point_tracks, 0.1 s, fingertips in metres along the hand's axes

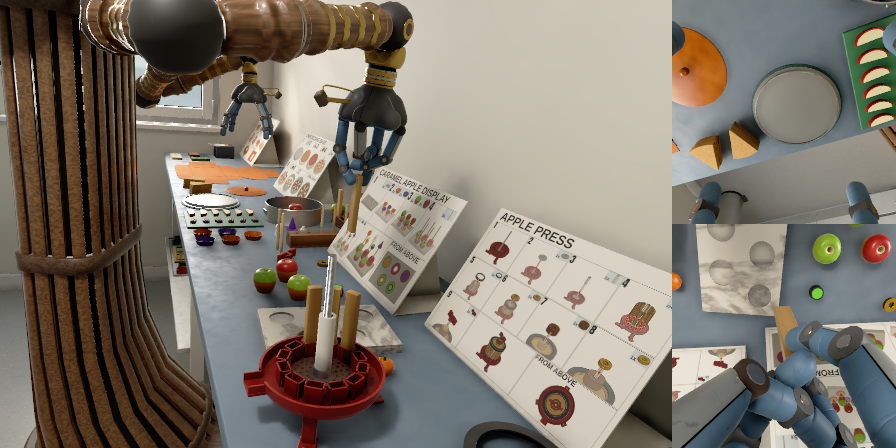R 49 -92 936, -17 92 35, 40 -26 88, 0, tips 0 34 120, 17 -2 181, -2 18 181, 18 0 148. L -336 -354 1796, -9 96 28, 72 25 -65, 195, tips 0 110 179, 110 0 179, 0 -110 179, -110 0 179. Base. Camera 479, 9 -96 -28
0: (371.4, 116.7, 0.893)
1: (357.8, 177.9, 0.927)
2: (361.4, 176.1, 0.945)
3 thumb: (0.000, 0.034, 0.120)
4 index: (0.017, -0.002, 0.181)
5 middle: (-0.002, 0.018, 0.181)
6 ring: (0.018, 0.000, 0.148)
10: (248.2, 98.1, 1.763)
11: (264.7, 134.1, 1.727)
12: (230.9, 127.1, 1.866)
13 thumb: (0.000, 0.110, 0.179)
14 index: (0.110, 0.000, 0.179)
15 middle: (0.000, -0.110, 0.179)
16 ring: (-0.110, 0.000, 0.179)
base: (0.000, 0.000, 0.000)

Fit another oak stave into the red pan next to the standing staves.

0: (375.3, 116.7, 0.842)
1: (361.1, 181.7, 0.874)
2: (364.9, 179.8, 0.892)
4 index: (0.013, 0.001, 0.179)
5 middle: (0.000, 0.013, 0.179)
6 ring: (0.018, 0.000, 0.146)
10: (248.3, 98.1, 1.763)
11: (264.7, 134.1, 1.726)
12: (230.9, 127.0, 1.866)
